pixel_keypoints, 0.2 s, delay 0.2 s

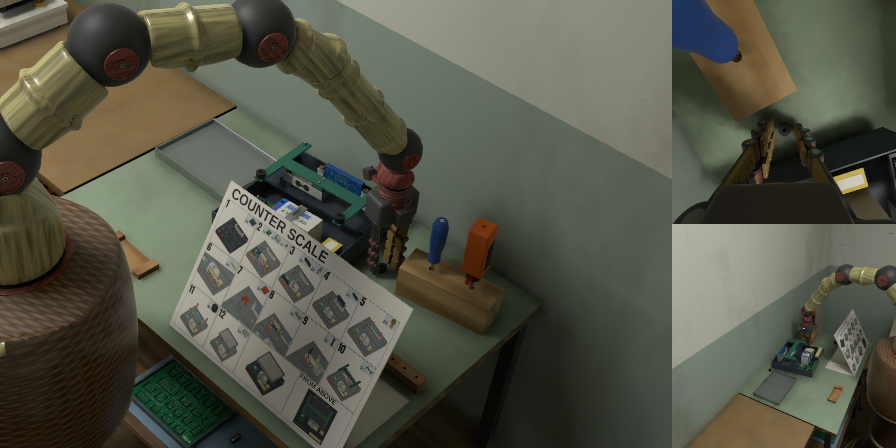R 94 73 1963, -8 75 66, -84 31 -45, 32. Base. Camera 1367, 8 -75 -66

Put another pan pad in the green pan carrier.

R552488501557549501535562501 B500500500
